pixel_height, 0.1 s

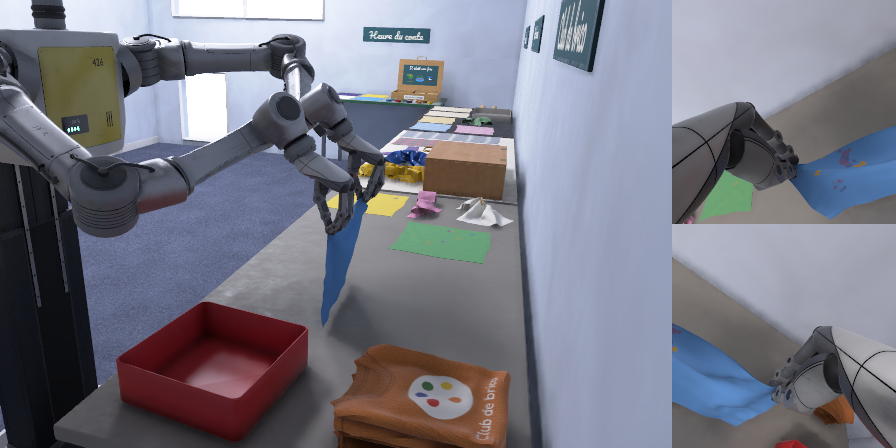R 6 350 1003, 1 100 0, 94 -1 -34, 0, tips 17 42 134, 26 53 135, 4 53 136, -11 51 132. L 78 349 1217, 0 100 0, -100 0 8, 0, tips 17 -41 135, 26 -52 135, 9 -55 137, -11 -52 131. Base. Camera 586, 1 33 94, 100 -3 0

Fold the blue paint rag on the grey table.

R328229224t504532485i494482491m501490494r500500500 L360199224500499499500t504465483i493518491m497512493r500499500 B500500500
